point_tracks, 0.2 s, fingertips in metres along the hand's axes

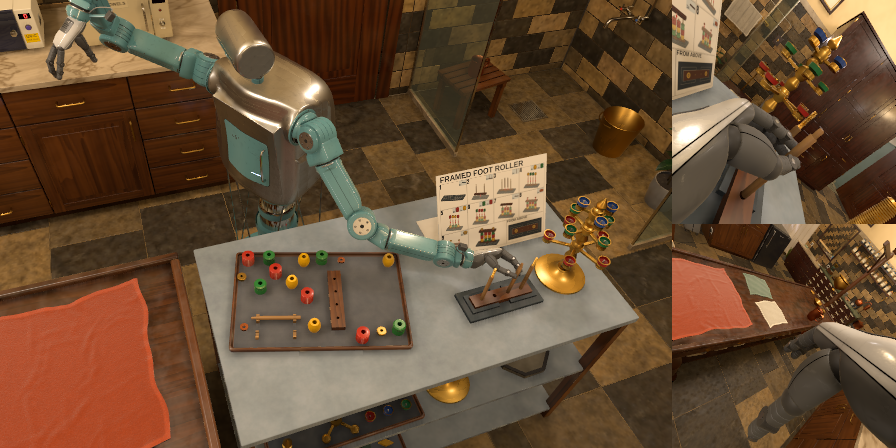R -751 -454 1623, -7 66 75, -64 55 -54, 96, tips 15 -12 123, 21 106 124, 4 106 125. L 550 150 1726, 67 58 -45, -74 47 -49, 7, tips 15 -36 125, 24 -58 125, 7 -58 126. Base. Camera 2281, 7 -66 -75
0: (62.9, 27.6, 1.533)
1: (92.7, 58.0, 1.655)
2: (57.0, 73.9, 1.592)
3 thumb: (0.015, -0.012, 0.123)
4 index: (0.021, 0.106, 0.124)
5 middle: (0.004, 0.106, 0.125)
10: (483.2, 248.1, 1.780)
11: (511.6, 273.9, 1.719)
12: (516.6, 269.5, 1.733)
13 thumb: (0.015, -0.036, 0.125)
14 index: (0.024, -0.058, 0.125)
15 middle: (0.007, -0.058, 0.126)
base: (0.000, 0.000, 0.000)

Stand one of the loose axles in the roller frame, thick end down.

0: (62.9, 27.6, 1.533)
1: (92.6, 58.0, 1.655)
2: (57.0, 73.9, 1.592)
10: (482.7, 248.3, 1.782)
11: (511.7, 273.6, 1.723)
12: (515.5, 270.3, 1.733)
13 thumb: (0.017, -0.052, 0.120)
14 index: (0.023, -0.050, 0.123)
15 middle: (0.006, -0.050, 0.122)
